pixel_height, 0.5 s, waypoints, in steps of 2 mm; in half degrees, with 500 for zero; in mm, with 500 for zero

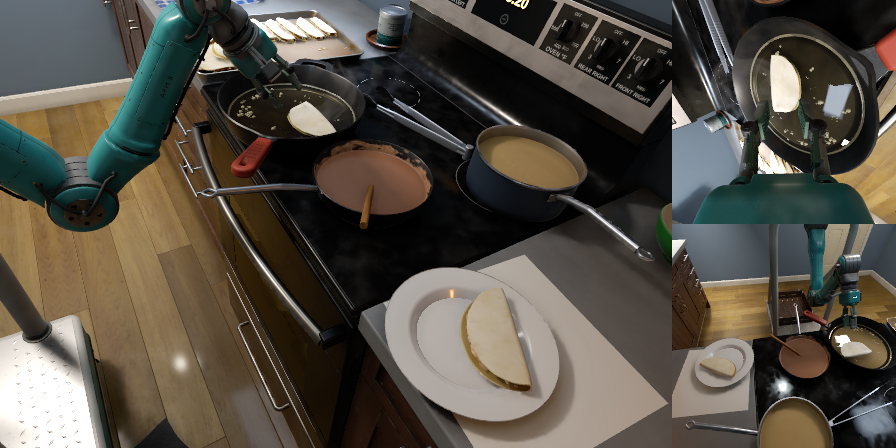R -58 410 768, 51 80 32, -66 60 -45, 38. Camera 1436, 6 70 72, 100 -9 0

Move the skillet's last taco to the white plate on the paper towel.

R285092509501498502500
